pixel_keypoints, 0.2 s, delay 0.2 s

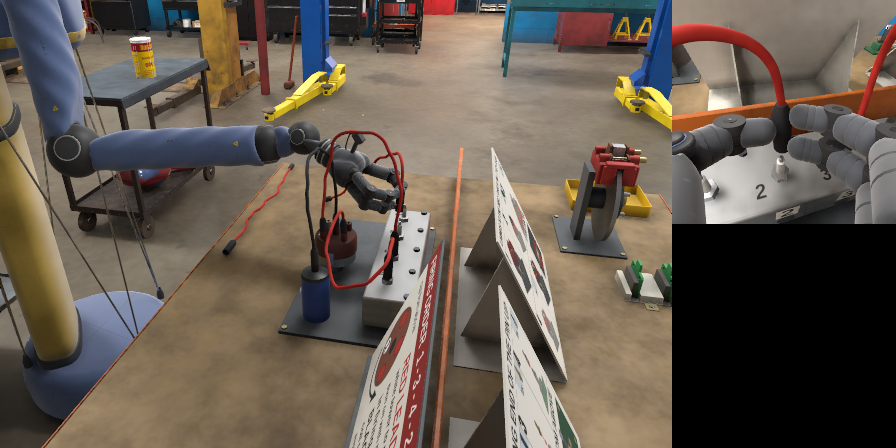R 138 -55 1165, 81 54 -24, -51 42 -75, 10, tips 0 -18 159, 15 13 159, -15 14 160. Base. Camera 686, -1 -88 -48

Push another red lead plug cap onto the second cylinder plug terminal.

R517425504564464501560470507t500512492i500495498m500488494 B500500500
